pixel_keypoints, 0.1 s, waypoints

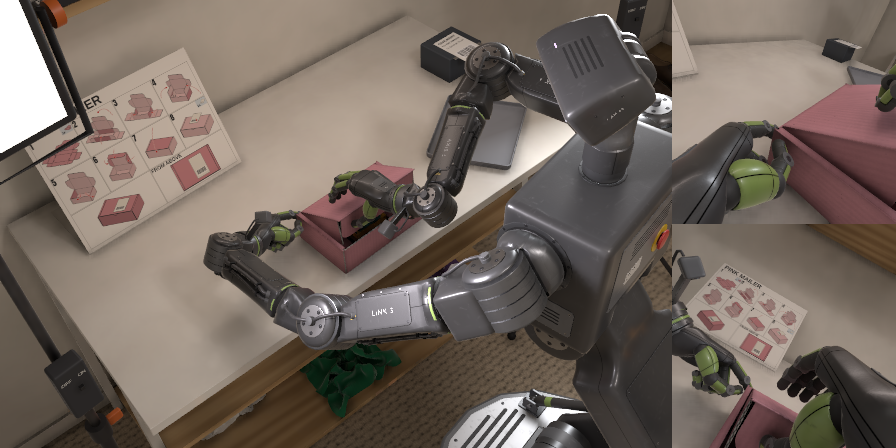R 19 -30 1542, -45 40 80, -62 -78 5, 50, tips 15 13 124, 21 78 126, 4 78 125, -12 78 121, -27 80 110. L -67 40 1617, 79 35 51, 15 70 -70, 0, tips 33 -78 95, 28 -114 120, 6 -40 64, -10 -37 59, -22 -38 54. Base. Camera 2017, -9 -69 -72

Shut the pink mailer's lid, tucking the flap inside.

R529432509515494507499464510t500506500m500500500r500500500l500500500 L421497499468533499468522499t500500499i502511503m500500500r500500500l500500500 B500500500
